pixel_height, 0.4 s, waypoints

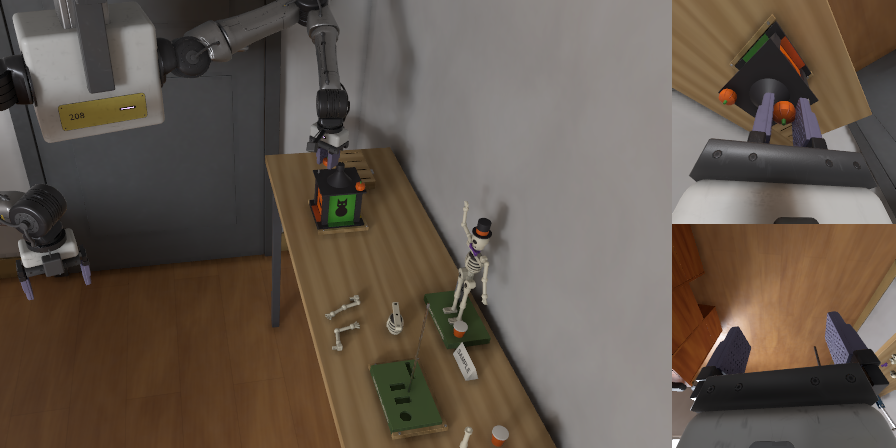R -478 899 914, 0 100 0, 89 0 46, 94. L 44 961 1504, 0 100 0, -80 0 60, 26. Base. Camera 1166, 4 62 79, 100 -7 0

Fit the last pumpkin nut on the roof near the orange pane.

R056281268 L319155183500471501487 B500500500
